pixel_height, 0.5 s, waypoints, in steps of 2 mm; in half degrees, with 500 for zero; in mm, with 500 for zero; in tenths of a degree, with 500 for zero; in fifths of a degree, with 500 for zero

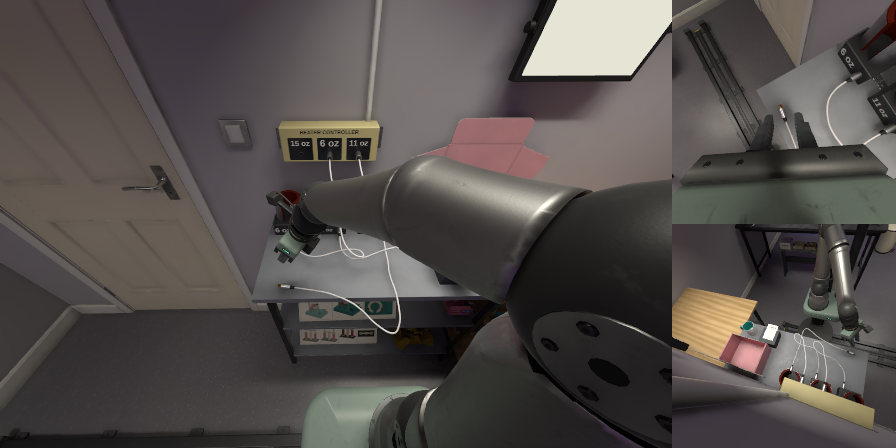R -126 446 370, -44 88 20, 41 0 91, 30. Base. Head -1 43. Camera 1470, 0 68 73, 100 0 0

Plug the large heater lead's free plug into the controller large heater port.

R289279449500472500500 E499500
